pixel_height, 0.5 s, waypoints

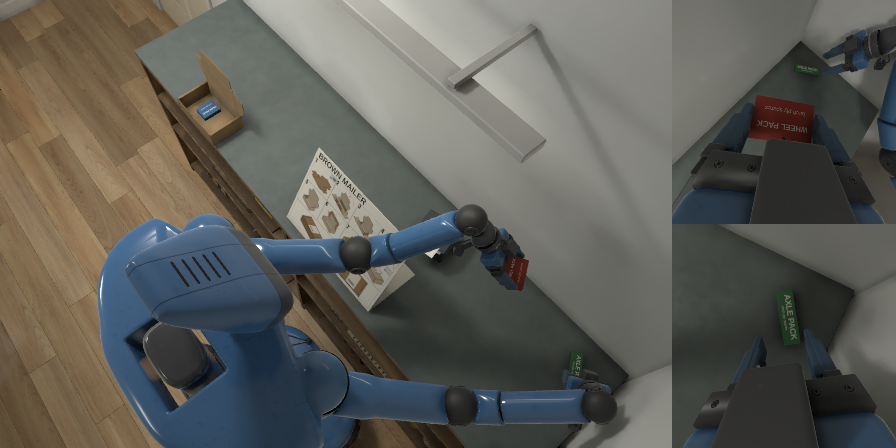R 621 1479 272, 22 88 43, 95 -9 -30, 56. L 432 1286 511, 61 74 -27, -34 -6 -94, 84. Base. Camera 1574, -2 89 45, 100 2 0

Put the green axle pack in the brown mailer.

R577371021496501500500 L513269288500500500498 B500500500
